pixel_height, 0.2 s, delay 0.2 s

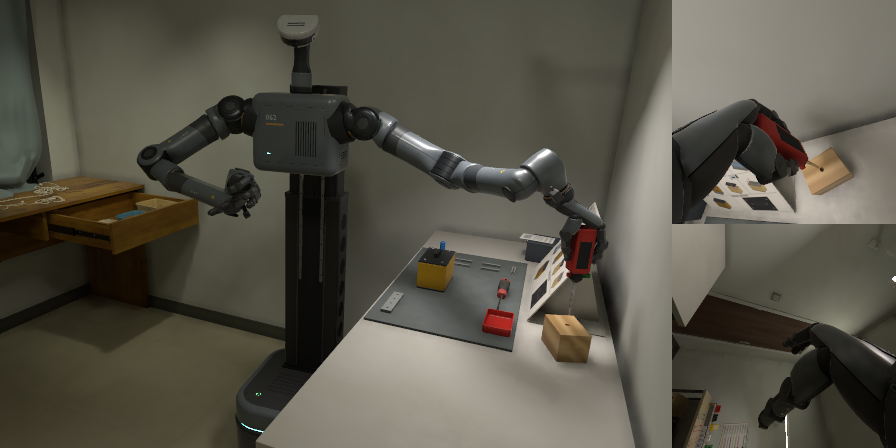R -246 297 1161, -38 20 -90, 82 -38 -43, 96, tips 17 -13 122, 29 106 123, 6 107 125, -13 40 66. L 568 366 1067, 1 100 1, -100 0 6, 36, tips 17 -21 123, 26 -73 125, 6 -74 125, -14 -67 121. Base. Camera 613, 1 28 96, 100 -3 0

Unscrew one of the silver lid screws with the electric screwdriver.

R225214290510513477500t500500500i500500500m500500500r500500500 L579254248500500500485t504469490i498522494m500513496r500500500 B500500500
